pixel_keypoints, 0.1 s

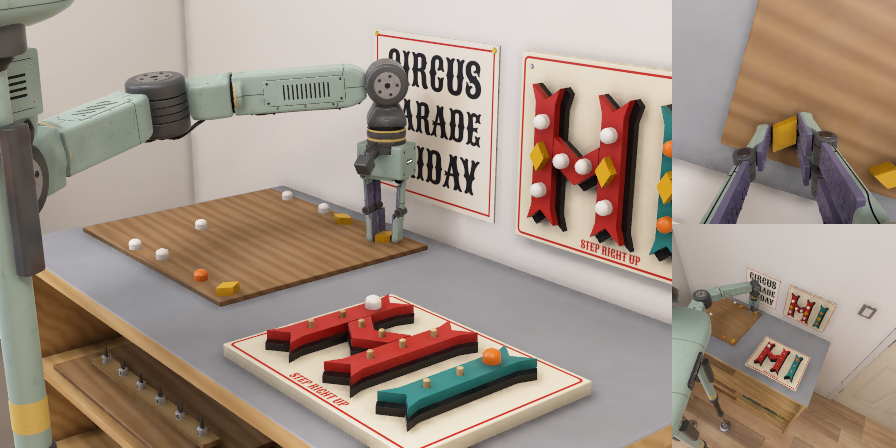R 84 8 1735, 2 95 30, -85 -15 51, 27. Base. Camera 556, -1 -95 -30

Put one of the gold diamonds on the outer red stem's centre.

R549401500558508502541504498 B500500500
